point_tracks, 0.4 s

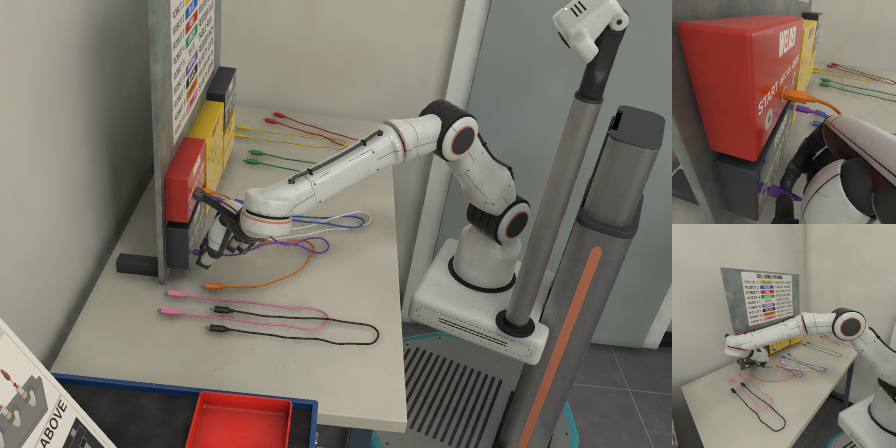R -276 66 1441, -58 66 47, 6 -54 84, 0, tips 23 54 154, 26 80 157, 9 63 89, -14 61 79, -31 59 72. Base. Camera 918, 11 -83 -55
0: (230.7, 216.1, 1.384)
1: (199.8, 258.0, 1.432)
2: (202.0, 252.4, 1.449)
3: (0.023, 0.054, 0.154)
4: (0.026, 0.080, 0.157)
5: (0.009, 0.063, 0.089)
6: (-0.014, 0.061, 0.079)
7: (-0.031, 0.059, 0.072)
base: (0.000, 0.000, 0.000)

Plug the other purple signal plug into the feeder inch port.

0: (224.7, 215.8, 1.383)
1: (193.9, 257.8, 1.430)
2: (196.1, 252.0, 1.447)
3: (0.028, 0.075, 0.142)
4: (0.031, 0.057, 0.143)
5: (0.009, 0.063, 0.090)
6: (-0.015, 0.061, 0.079)
7: (-0.030, 0.059, 0.072)
